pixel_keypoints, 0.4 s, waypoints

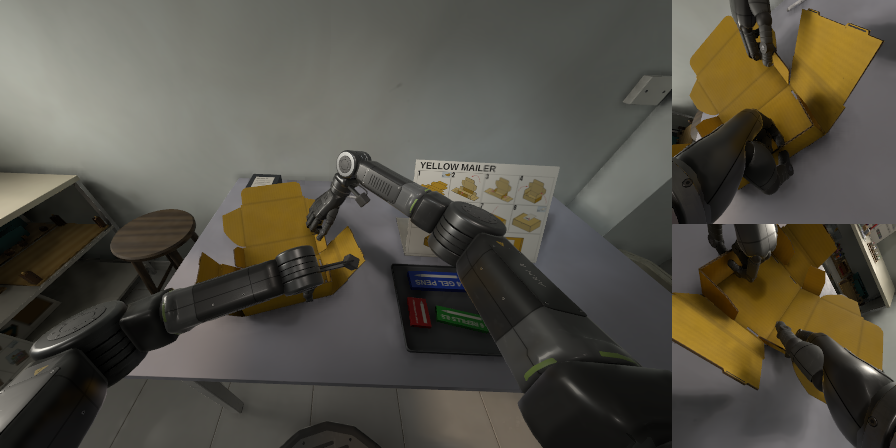R -11 11 711, 18 59 78, -94 35 -4, 0, tips 65 95 79, 23 79 104, 4 84 111, -13 79 106, -32 69 91. L -73 179 582, 2 82 57, 26 55 -79, 0, tips 17 -37 104, 20 -52 103, 6 -46 62, -10 -43 56, -22 -42 51. Base. Head -15 36. Camera 561, 3 -74 -67

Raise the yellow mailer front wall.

R489473475500508479494512479t501501499i502504502m500500500r500500500l500500500 L467556511472612503470599514t503481490i502511495m500500501r500500500l500500500 B500500500
